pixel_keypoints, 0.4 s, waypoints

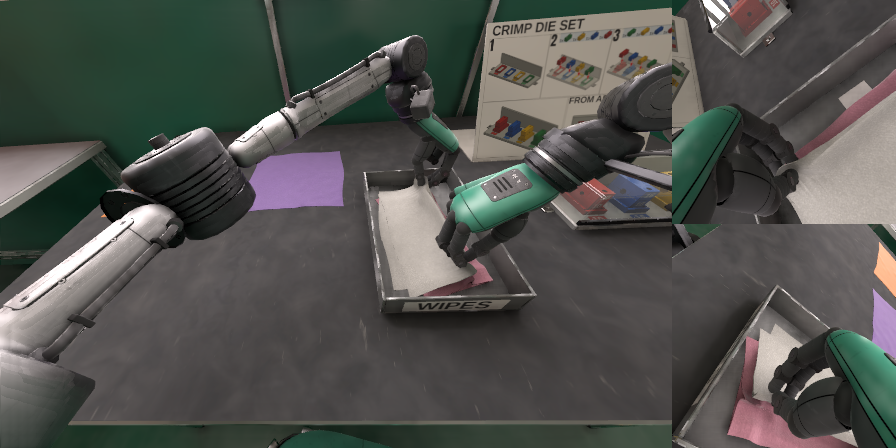R 197 47 335, 14 68 72, -99 10 10, 0, tips 16 46 121, 23 57 124, 6 54 123, -10 43 56, -22 41 51. L 183 -90 469, -8 69 72, -100 -6 -5, 0, tips 17 -44 122, 23 -57 124, 6 -55 123, -10 -43 56, -22 -42 51. Base. Head 12 28. Camera 337, -7 -69 -72

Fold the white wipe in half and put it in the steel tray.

R664464536642551525628552526t502511495i498493497m500494497r500500500l501500500 L616359523585442520594442520t501488494i498509497m500505498r500500500l501501501 B500500500
